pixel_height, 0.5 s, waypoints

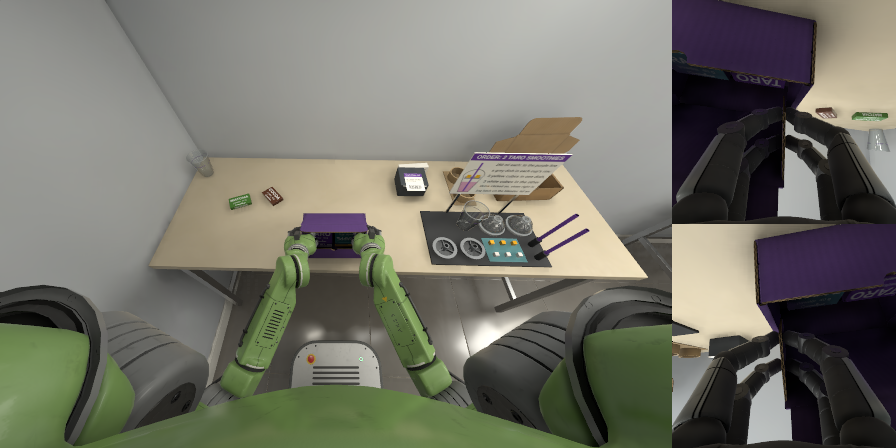R 97 661 396, 0 61 79, -99 -9 7, 0, tips 18 -10 147, 18 6 147, -18 8 147, -18 -8 147. L -108 664 394, -1 61 79, -99 10 -9, 0, tips 18 6 146, 18 -7 146, -18 -7 145, -18 6 145. Base. Head 0 57. Camera 783, 0 84 55, 100 0 0

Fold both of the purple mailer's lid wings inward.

R364235137501499500529t500482499i500518500m500516500r500482499 L304233116501501500500t500482490i500525486m500523487r500477488 B500500500
